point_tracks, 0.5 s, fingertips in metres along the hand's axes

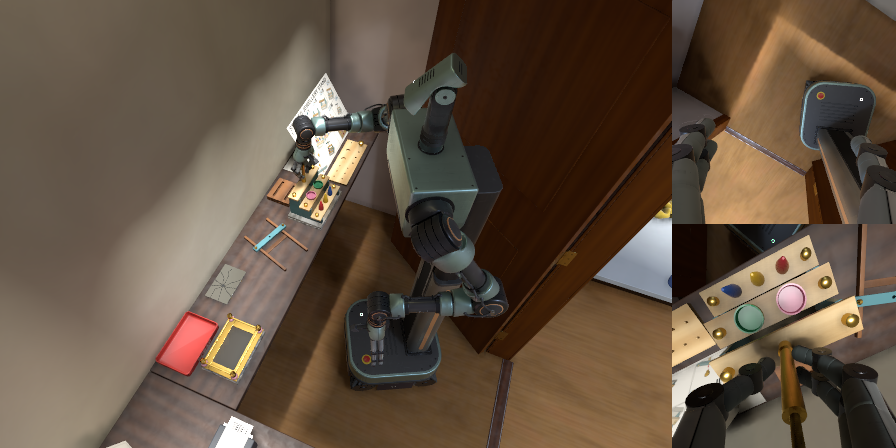R -131 -211 1780, -6 60 80, -72 53 -45, 16, tips 0 -17 145, 12 16 146, -12 16 147. L 128 402 1488, 0 66 75, -10 -75 66, 126, tips 0 75 145, 12 -74 147, -12 -74 147. Base. Camera 1513, 1 -59 -81
0: (302.8, 149.9, 1.684)
1: (306.2, 169.3, 1.788)
2: (299.6, 173.5, 1.772)
3 thumb: (0.000, -0.017, 0.145)
4 index: (0.012, 0.016, 0.146)
5 middle: (-0.012, 0.016, 0.147)
10: (375.1, 323.6, 1.398)
11: (369.3, 321.5, 1.536)
12: (376.1, 361.1, 1.440)
13 thumb: (0.000, 0.075, 0.145)
14 index: (0.012, -0.074, 0.147)
15 middle: (-0.012, -0.074, 0.147)
base: (0.000, 0.000, 0.000)

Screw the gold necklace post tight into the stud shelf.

0: (300.3, 148.8, 1.687)
1: (300.5, 168.2, 1.791)
2: (303.0, 174.1, 1.770)
3 thumb: (0.000, -0.018, 0.146)
5 middle: (-0.012, 0.015, 0.147)
10: (375.1, 323.7, 1.398)
11: (369.3, 321.5, 1.536)
12: (376.0, 361.1, 1.440)
